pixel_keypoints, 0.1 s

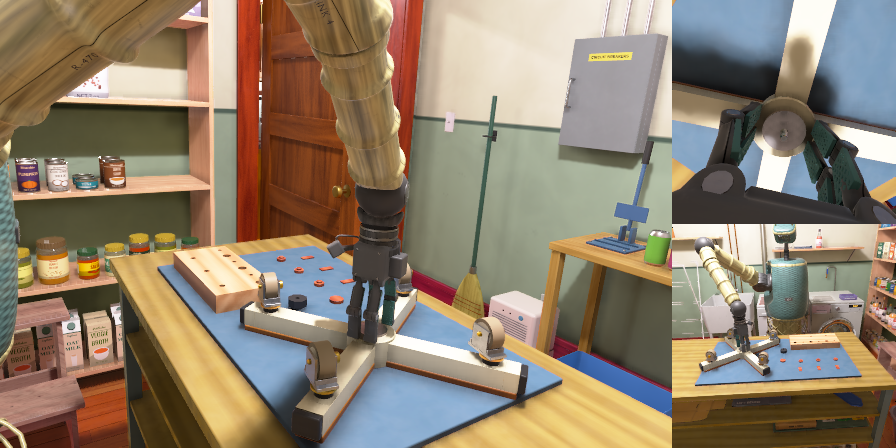R 62 169 852, -5 97 25, 45 -20 87, 66. Base. Camera 449, 5 -97 -25

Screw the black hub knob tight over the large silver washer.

R540534499524647502543621497 B500500500
